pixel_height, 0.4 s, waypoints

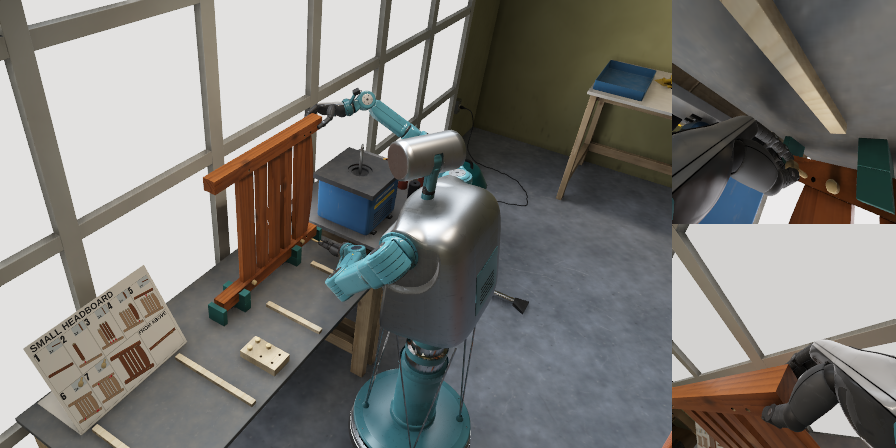R -28 932 1881, -50 34 -80, -85 0 53, 38, tips 16 18 124, 21 71 126, 5 71 125. L 29 1401 1786, -84 0 54, -41 -64 -65, 6, tips 17 -36 124, 21 -62 126, 4 -53 123. Base. Camera 1474, 3 59 81, 100 -6 0

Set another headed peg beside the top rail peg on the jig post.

R312123542501501501485t503539487i499475492m500483493 L321242073500500499494t499493498i499516494m500497501 B500500500
